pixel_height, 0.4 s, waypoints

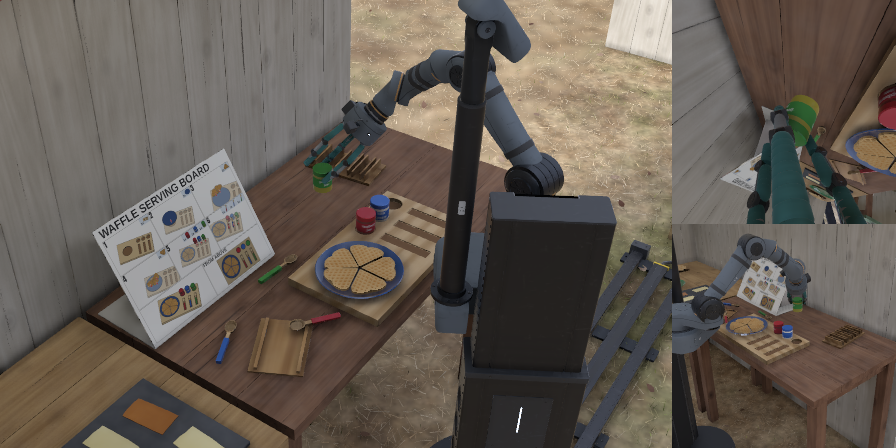R -37 1304 1945, -68 72 -12, 71 69 13, 59. Base. Camera 1468, 0 61 79, 100 0 0

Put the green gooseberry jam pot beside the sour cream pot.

R355157169500500501497 B500500500
